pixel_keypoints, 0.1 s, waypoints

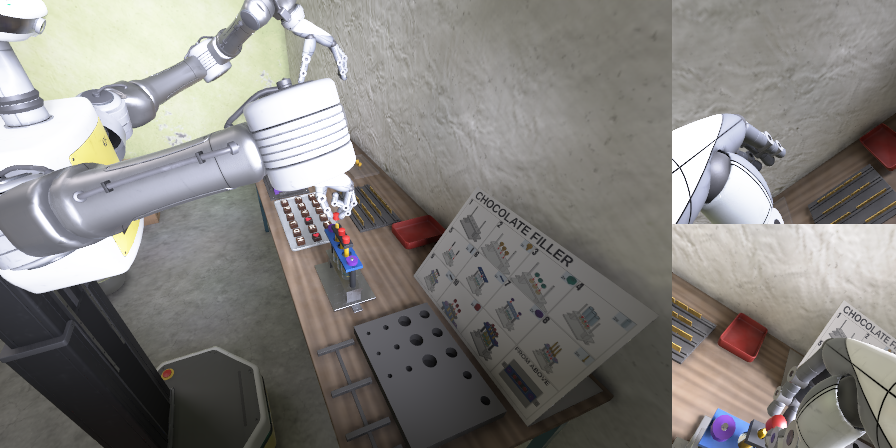R 0 -29 830, 4 80 60, 98 -16 14, 10, tips 16 36 135, 26 62 136, 7 62 135, -12 47 60. L -38 -413 928, 4 80 60, -94 23 -25, 104, tips 9 10 133, 25 -112 135, 6 -113 135, -11 -113 131. Base. Camera 697, -4 -80 -60

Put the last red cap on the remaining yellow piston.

R498426511495489511504487509t498512496i499494498m500495498r500500500 L483207501465284501506276501 B500500501
